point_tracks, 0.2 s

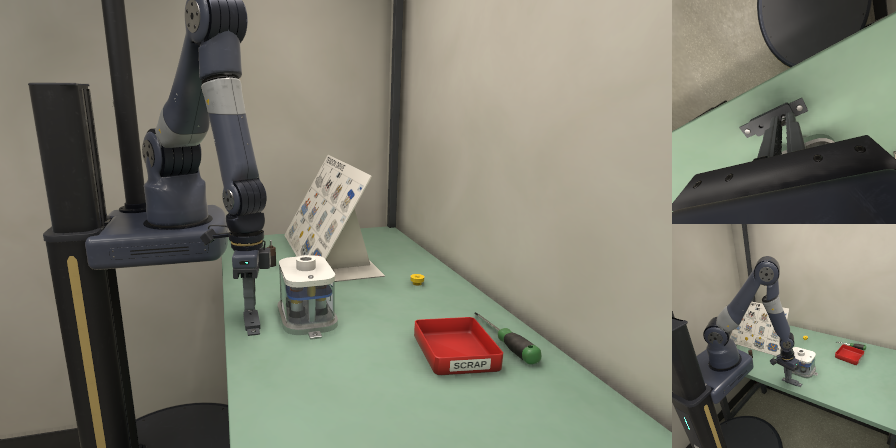R -179 162 989, 0 96 26, -7 -26 96, 10. Base. Camera 1276, 0 -96 -27
0: (246.2, 246.0, 0.957)
1: (248.3, 303.8, 0.975)
2: (249.8, 297.8, 1.003)
base: (0.000, 0.000, 0.000)

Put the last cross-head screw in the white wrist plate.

0: (246.1, 237.2, 0.953)
1: (250.1, 294.3, 0.976)
2: (247.8, 290.7, 0.994)
